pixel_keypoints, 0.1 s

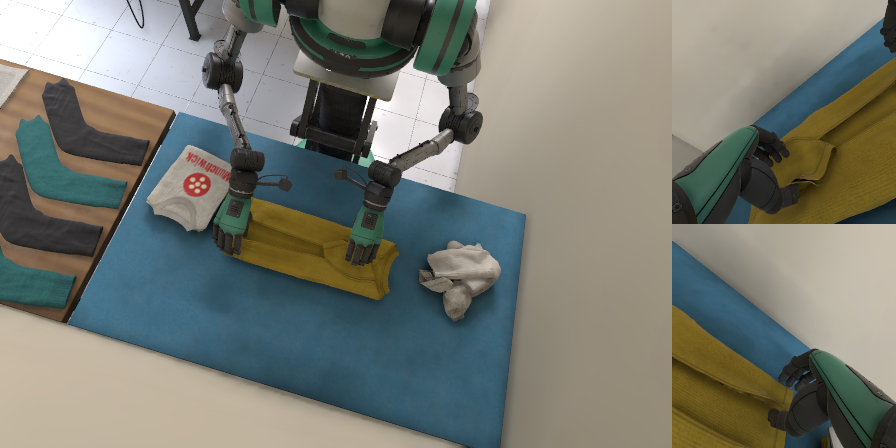R -248 45 1026, -15 57 81, -24 77 -59, 41, tips 15 19 125, 21 75 126, 4 75 126, -13 75 122, -28 77 109. L 46 67 1042, -16 57 81, 24 -77 59, 41, tips 15 -19 124, 21 -75 125, 4 -75 125, -12 -75 122, -27 -77 109. Base. Camera 1031, 9 -35 -93

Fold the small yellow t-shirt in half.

R402484499410508503400540499t500499500i500500500m500500500r500500500l500500500 L526498500519523499515547504t500500500i500499500m500500500r500500500l500500500 B500500500
